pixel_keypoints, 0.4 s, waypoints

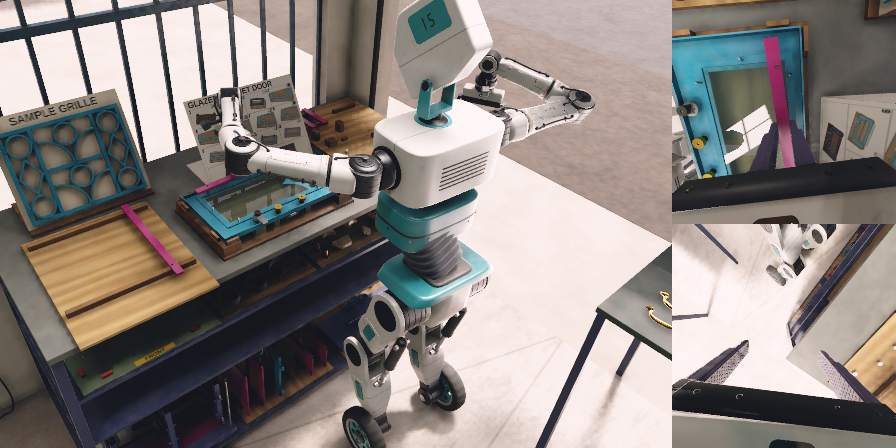R 480 -314 1995, -4 79 61, -92 -26 27, 127. L -321 -163 1839, -4 79 61, -69 -47 56, 21. Base. Camera 1123, 4 -79 -61

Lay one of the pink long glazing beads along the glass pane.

R643316500 L399378510400426506403430512
